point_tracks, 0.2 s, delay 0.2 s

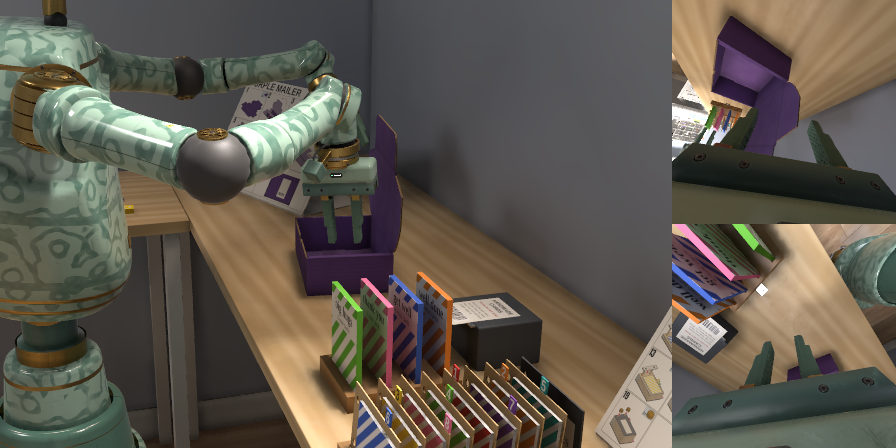R 14 16 1432, 9 93 35, -98 1 21, 30. L 25 -173 1917, 36 88 -31, 85 -16 51, 70. Base. Camera 647, 1 -95 -31
0: (337.6, 161.0, 1.389)
1: (359.4, 233.3, 1.426)
2: (328.6, 233.5, 1.437)
10: (326.9, 94.2, 1.954)
11: (364.5, 138.9, 1.939)
12: (329.1, 143.9, 1.894)
base: (0.000, 0.000, 0.000)

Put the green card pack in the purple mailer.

0: (345.0, 181.8, 1.290)
1: (362.8, 258.8, 1.333)
2: (329.4, 261.1, 1.327)
10: (326.4, 94.5, 1.955)
11: (364.3, 138.9, 1.939)
12: (328.9, 144.2, 1.894)
